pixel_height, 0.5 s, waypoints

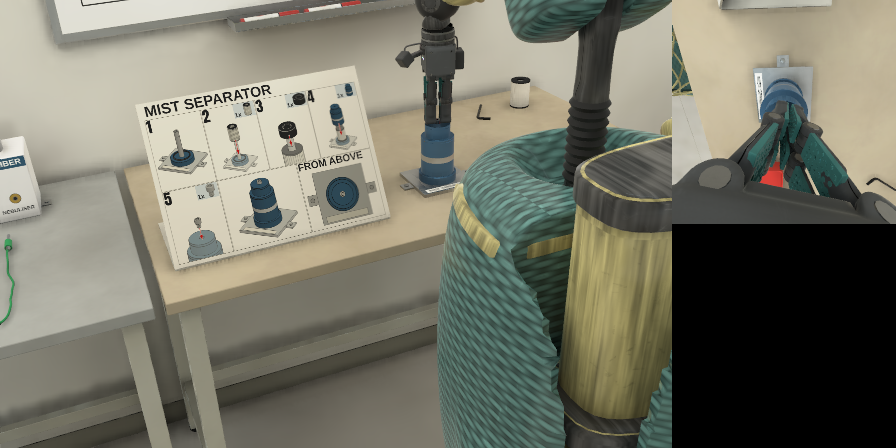R 171 550 1409, 0 100 0, -5 0 100, 3. Base. Camera 700, -3 49 87, 100 6 0

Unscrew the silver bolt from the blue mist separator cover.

R437113150500377499497 B500500500
